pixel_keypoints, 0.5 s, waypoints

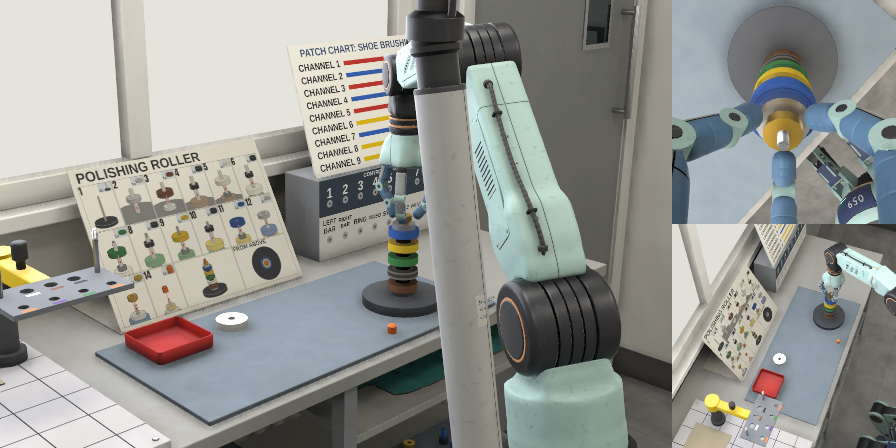R 125 -20 1680, 1 96 29, 73 20 -66, 34, tips 0 -25 147, 21 12 146, -21 12 146. Base. Camera 1457, 0 -96 -29

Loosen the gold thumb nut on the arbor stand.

R568386500558476504576488496i500500500m500500500 B500500500
